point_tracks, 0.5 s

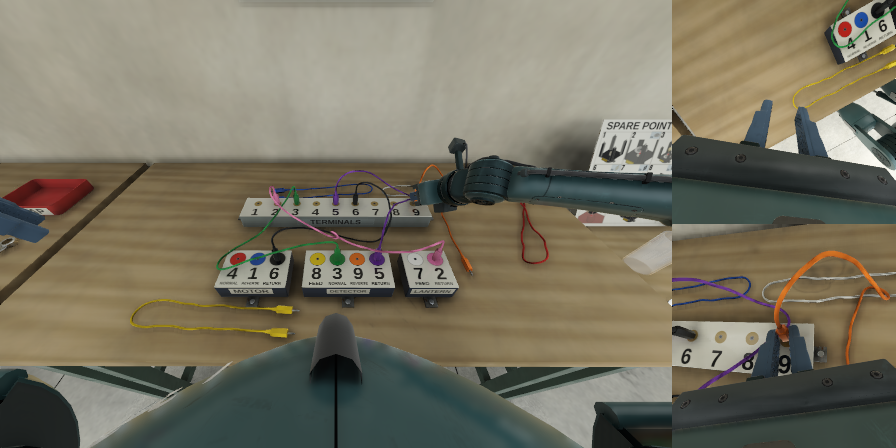R 210 -73 571, -18 -2 98, 97 -17 18, 14. L -419 2 306, 22 48 85, 75 48 -46, 30. Base. Head 0 46. Camera 432, 0 -70 -71
0: (449.6, 188.3, 0.453)
1: (411.4, 195.5, 0.568)
2: (423.3, 193.6, 0.574)
10: (-153.6, 161.5, 0.204)
11: (30.2, 233.3, 0.295)
12: (26.0, 216.0, 0.317)
base: (0.000, 0.000, 0.000)
head: (0.000, 0.798)

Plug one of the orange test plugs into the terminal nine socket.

0: (446.5, 194.0, 0.466)
1: (412.1, 200.1, 0.582)
2: (419.1, 199.0, 0.585)
10: (-149.4, 161.1, 0.206)
11: (32.0, 232.8, 0.296)
12: (27.7, 215.6, 0.319)
head: (0.002, 0.797)
